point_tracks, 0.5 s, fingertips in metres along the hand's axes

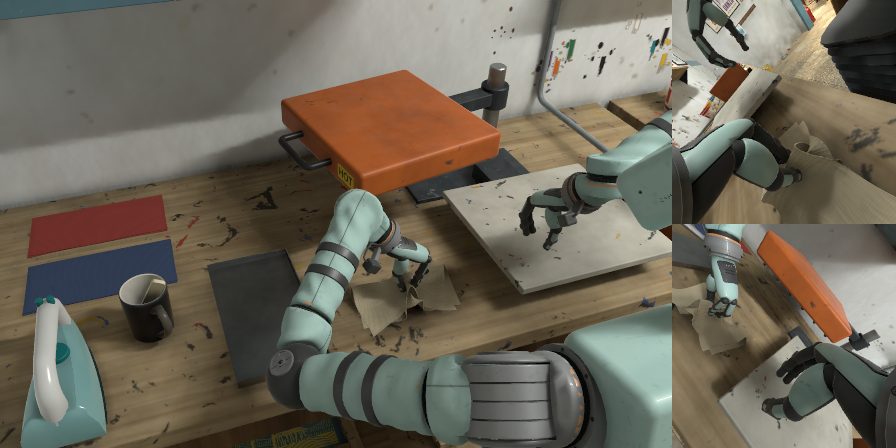R 345 21 1076, 2 79 61, -48 -53 70, 32, tips 13 17 105, 18 61 105, 3 62 105. L 137 111 1149, 2 79 61, -97 17 -19, 3, tips 12 -25 105, 18 -40 105, 3 -42 106. Camera 832, -1 -79 -61
0: (550.8, 176.7, 1.002)
1: (548.0, 243.8, 1.058)
2: (526.7, 227.2, 1.094)
3 thumb: (0.013, 0.017, 0.105)
4 index: (0.018, 0.061, 0.105)
5 middle: (0.003, 0.062, 0.105)
10: (413.8, 232.9, 1.075)
11: (404.2, 285.4, 1.147)
12: (416.3, 282.9, 1.151)
13 thumb: (0.012, -0.025, 0.105)
14 index: (0.018, -0.040, 0.105)
15 middle: (0.003, -0.042, 0.106)

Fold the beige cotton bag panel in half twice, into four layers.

0: (550.6, 176.9, 1.003)
1: (547.8, 243.9, 1.058)
2: (526.6, 227.3, 1.094)
5 middle: (0.003, 0.061, 0.105)
10: (413.7, 231.0, 1.073)
11: (405.0, 283.5, 1.145)
12: (415.4, 281.4, 1.149)
13 thumb: (0.013, -0.029, 0.104)
14 index: (0.018, -0.039, 0.105)
15 middle: (0.004, -0.040, 0.105)
